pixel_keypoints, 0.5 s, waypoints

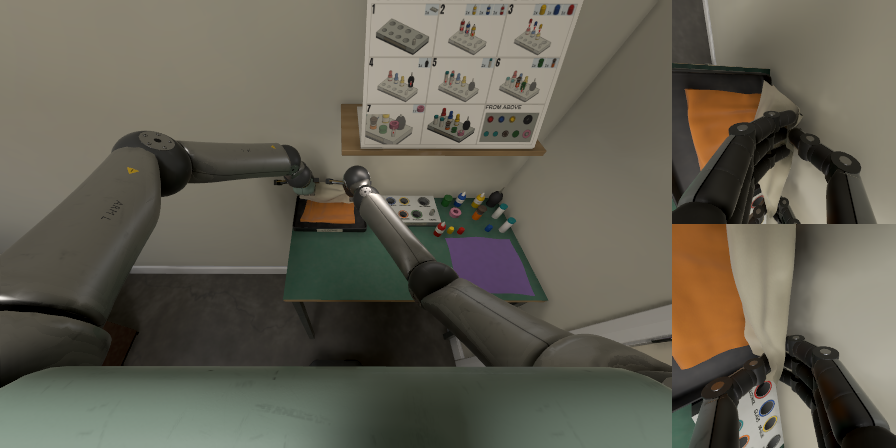R 61 -144 922, 0 -6 100, 1 -100 -6, 0, tips 0 -18 143, 23 -4 145, 0 -1 146, -23 -3 145. L -108 -147 901, 0 -3 100, 0 -100 -3, 0, tips 0 14 144, 23 4 144, 0 -2 148, -23 2 144. Base. Head 0 54. Camera 783, 0 -58 -81

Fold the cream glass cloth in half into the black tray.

R517444510515454508515446509t500503499i500500500m500497499r500500500 L467450511471451510471459510t500496498i500500500m500506497r500500500 B500500500
